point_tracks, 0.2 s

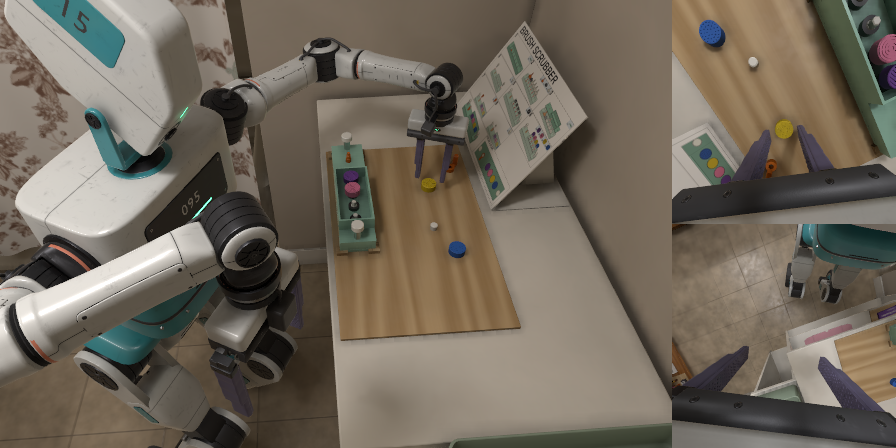R -88 183 709, 2 68 73, 42 -67 61, 128. L 231 -122 1298, 2 68 73, -96 -20 21, 49. Base. Camera 926, -2 -68 -73
0: (257.2, 309.1, 0.622)
1: (239.7, 408.4, 0.664)
2: (294.9, 316.4, 0.755)
10: (435.5, 133.6, 1.210)
11: (415.5, 170.4, 1.305)
12: (443.6, 175.6, 1.291)
base: (0.000, 0.000, 0.000)

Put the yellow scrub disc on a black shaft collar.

0: (257.3, 309.2, 0.622)
1: (239.8, 408.5, 0.664)
2: (294.9, 316.4, 0.755)
10: (435.4, 134.2, 1.211)
11: (415.7, 170.9, 1.306)
12: (443.8, 176.0, 1.291)
